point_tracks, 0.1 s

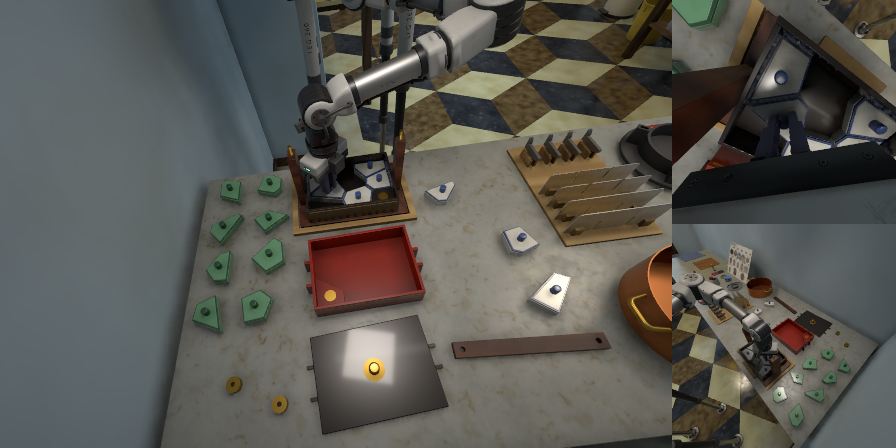R -17 -95 750, 8 56 82, 62 -67 39, 14. Base. Camera 623, -9 -56 -83
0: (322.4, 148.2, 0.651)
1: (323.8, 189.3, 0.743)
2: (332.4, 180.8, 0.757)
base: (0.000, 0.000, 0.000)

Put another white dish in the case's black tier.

0: (322.7, 149.8, 0.654)
1: (322.7, 191.7, 0.745)
2: (333.8, 180.8, 0.762)
